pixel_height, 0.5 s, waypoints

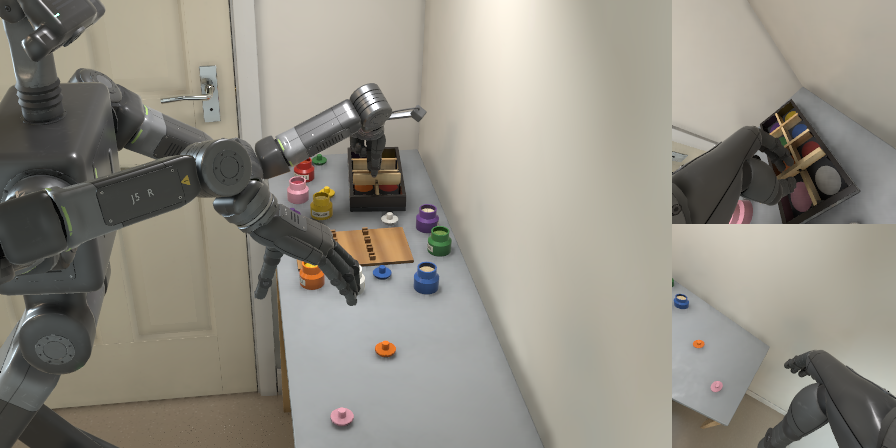R -46 692 938, 0 100 0, 100 0 7, 96, tips 15 -12 123, 21 106 124, 4 106 125, -13 107 122, -28 104 102. L 80 944 1740, 0 100 -3, 1 -3 -100, 13, tips 15 -33 125, 24 -60 126, 7 -61 126, -10 -40 66, -21 -39 59. Base. Camera 1030, 0 53 85, 100 1 0

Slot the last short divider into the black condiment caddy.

R304288338 L376178060494500500500t500500500i500500500m500500500r500500500l500500500 B500500500
